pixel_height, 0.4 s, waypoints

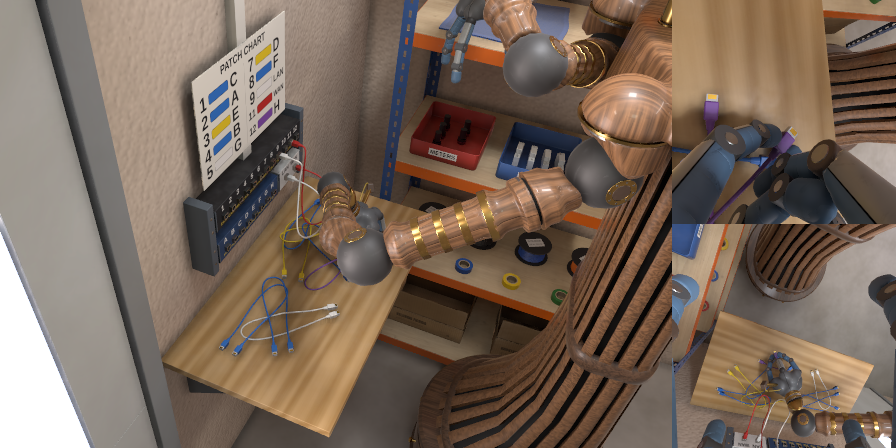R 384 662 1340, 13 97 -21, -71 -5 -70, 195, tips 0 -110 179, 109 0 179, 0 109 179, -109 0 179. L 178 1202 1261, 48 87 15, 82 -50 28, 0, tips 0 -21 145, 17 0 181, 0 24 104, -11 -1 180. Base. Camera 1254, 3 66 75, 100 -5 0

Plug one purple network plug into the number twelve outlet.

R483063592t500500500i500500500m500500500r500500500 L376246059500500500500t500495494i486501492m500500506r513500493 B500500500
